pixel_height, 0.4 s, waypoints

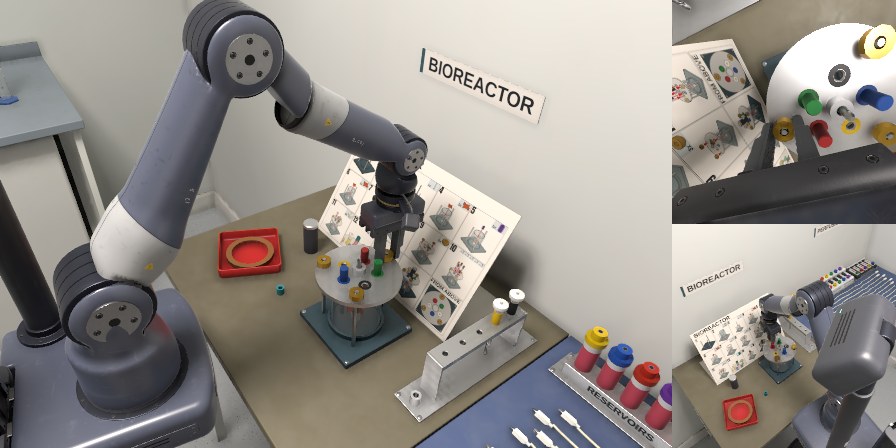R 111 616 722, -1 100 0, -87 -1 -49, 24. Base. Camera 772, 1 60 80, 100 -2 0

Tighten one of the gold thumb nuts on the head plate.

R386252156500546499476 B500500500
